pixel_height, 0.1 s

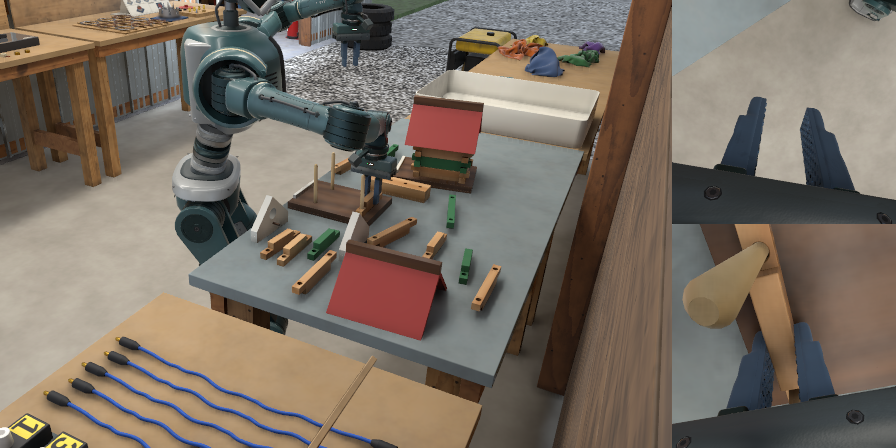R 119 696 1477, -1 100 0, -89 -1 45, 17. L 60 454 1986, 0 100 2, -94 0 -35, 28. Base. Camera 736, 2 47 89, 100 -4 0

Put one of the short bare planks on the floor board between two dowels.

R370197040500500500518 L349061282 B500500500
